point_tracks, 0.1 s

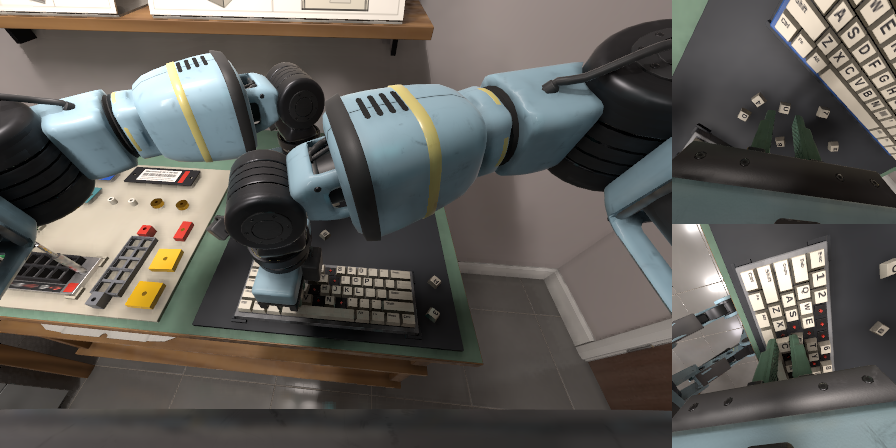R -63 109 392, 1 63 78, 10 -77 63, 17. L -60 -53 515, 0 62 78, 91 -32 26, 25. Base. Head 0 51. Camera 429, 0 -62 -78
0: (282.3, 250.2, 0.299)
1: (293.0, 302.6, 0.380)
2: (297.6, 280.5, 0.404)
10: (299.9, 148.3, 0.421)
11: (316.4, 194.3, 0.521)
12: (296.1, 200.7, 0.509)
base: (0.000, 0.000, 0.000)
head: (0.001, 0.898)

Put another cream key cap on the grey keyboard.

0: (280.2, 250.9, 0.298)
1: (291.3, 301.9, 0.381)
2: (295.5, 282.0, 0.402)
10: (300.7, 148.1, 0.422)
11: (316.9, 194.1, 0.522)
12: (296.6, 200.5, 0.510)
